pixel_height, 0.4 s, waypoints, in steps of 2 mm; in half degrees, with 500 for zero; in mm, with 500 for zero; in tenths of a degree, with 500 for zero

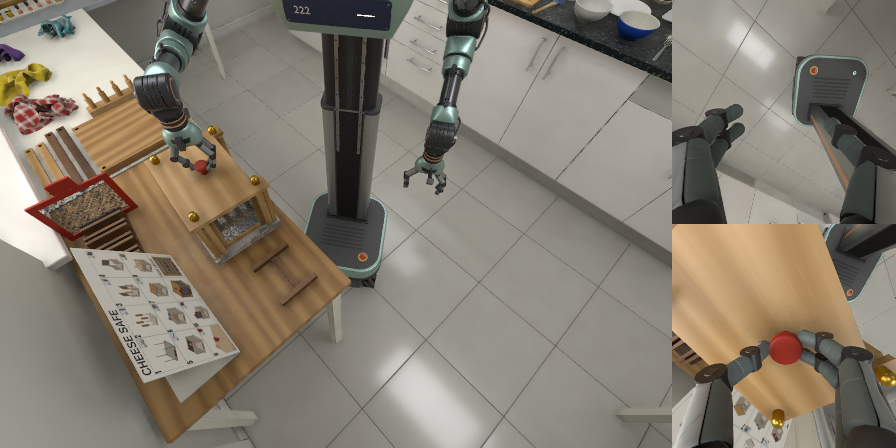R -386 681 597, 0 100 1, 99 0 17, 28, tips 0 -22 145, 12 22 146, -12 23 146. L 279 905 683, 0 100 0, -98 0 19, 90, tips 0 54 145, 12 -53 147, -12 -53 147. Base. Camera 1734, -2 86 51, 100 2 0

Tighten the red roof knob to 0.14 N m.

R199163527500603501485t500510497i500492498m500491498 L421185415500500500501t500500501i500500500m500500500 B500500500
